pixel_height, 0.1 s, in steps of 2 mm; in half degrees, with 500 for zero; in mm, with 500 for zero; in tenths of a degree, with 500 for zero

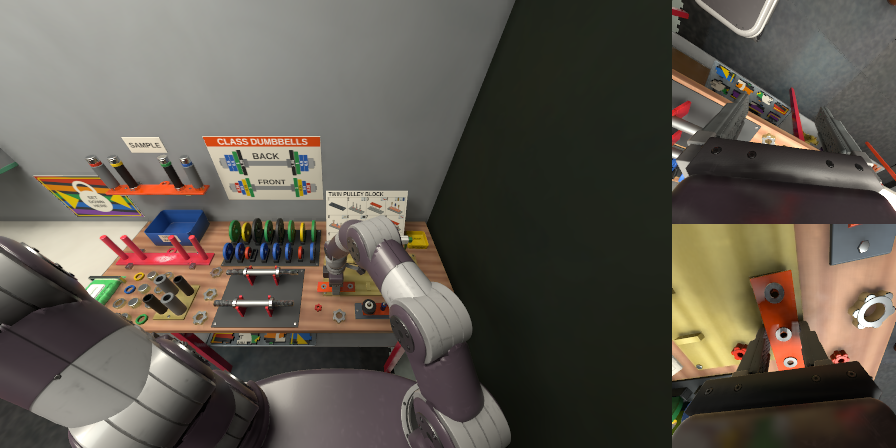R 1 770 446, 0 100 0, 0 0 -100, 42. L -401 638 141, 1 100 0, -91 0 -42, 94. Base. Camera 1541, 0 70 71, 100 0 0

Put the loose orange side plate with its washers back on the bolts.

R336283393500500500490 L171369451500500500500 B500500500
